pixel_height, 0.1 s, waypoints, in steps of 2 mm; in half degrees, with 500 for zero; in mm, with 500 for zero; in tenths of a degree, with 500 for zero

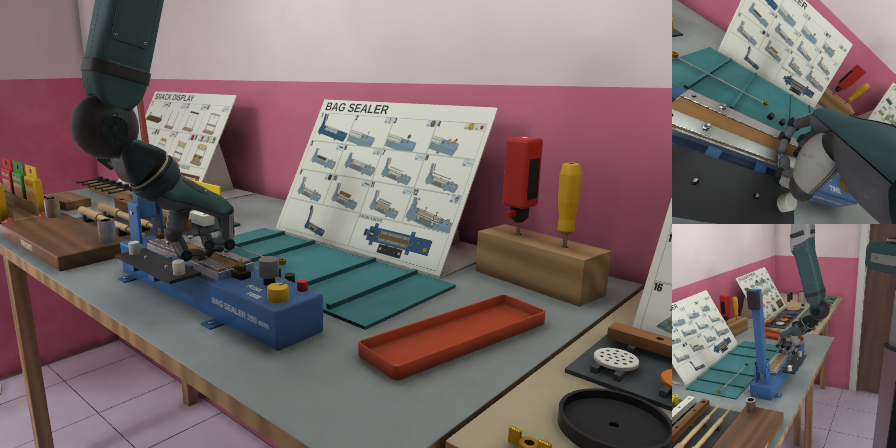R -189 268 788, -4 99 12, 88 -3 48, 0, tips 15 38 106, 24 55 109, 6 45 71. Base. Camera 1138, 0 26 96, 100 1 0

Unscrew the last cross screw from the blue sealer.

R205261434500500500500t494499499i503502499m500500500 B500500500
